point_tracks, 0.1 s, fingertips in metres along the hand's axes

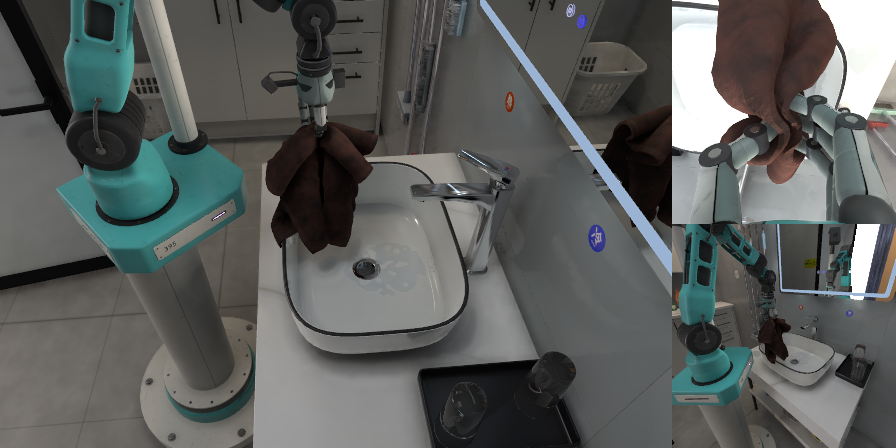R -36 -181 903, 0 68 73, -25 -71 66, 10, tips 0 -10 119, 19 9 122, 0 15 123, -19 9 122. Camera 859, 0 -68 -73
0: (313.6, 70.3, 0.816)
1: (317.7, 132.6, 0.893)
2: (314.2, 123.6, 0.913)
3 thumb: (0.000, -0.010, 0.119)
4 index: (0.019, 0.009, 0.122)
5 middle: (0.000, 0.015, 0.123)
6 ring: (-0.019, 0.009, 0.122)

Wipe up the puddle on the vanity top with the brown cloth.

0: (311.2, 55.0, 0.852)
1: (314.9, 114.7, 0.933)
2: (312.5, 109.2, 0.947)
3 thumb: (0.000, 0.010, 0.108)
4 index: (0.019, -0.003, 0.116)
5 middle: (0.000, -0.003, 0.116)
6 ring: (-0.019, -0.002, 0.117)
